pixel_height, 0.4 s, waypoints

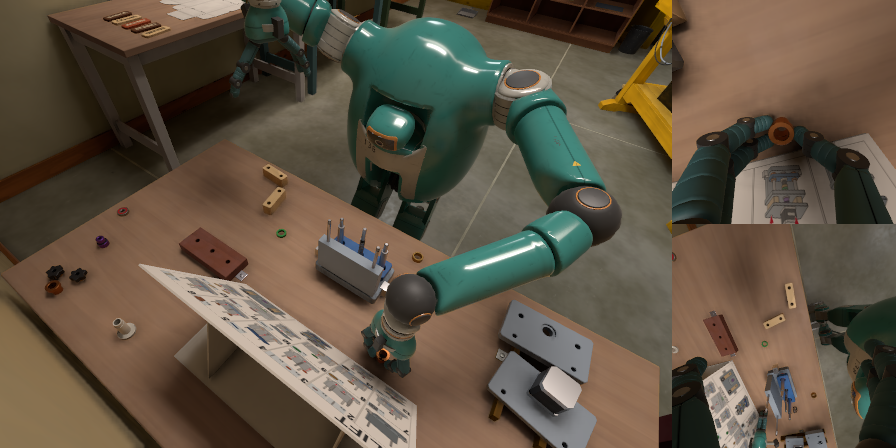R -120 344 698, -1 100 0, 74 1 68, 126, tips 0 -90 136, 12 89 137, -12 89 137. L 131 660 230, 0 100 0, 58 0 -82, 19, tips 0 18 146, 12 -20 147, -12 -17 147. Base. Camera 682, 4 75 66, 100 -6 0

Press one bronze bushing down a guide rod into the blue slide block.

Rt500500500i500501499m500500500 L385349054500502500485t500494498i500505499m500504498 B500500500
